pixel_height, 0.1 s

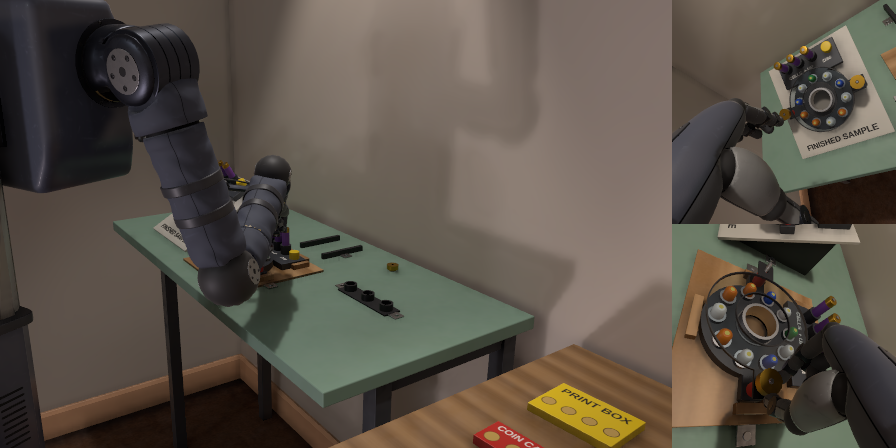R -152 458 1310, 1 100 0, -18 0 98, 5, tips 19 33 123, 15 61 125, 7 45 62, -11 43 56, -22 41 51. L -517 253 1527, 0 100 0, -66 1 -75, 96, tips 15 12 123, 21 -106 124, 4 -106 125, -13 -107 122, -28 -104 102. Base. Camera 526, 0 29 96, 100 -1 0

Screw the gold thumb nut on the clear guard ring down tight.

R261250069500499501495t500499500i500501500m500499501r500500500l501500500 L120139273500500500500
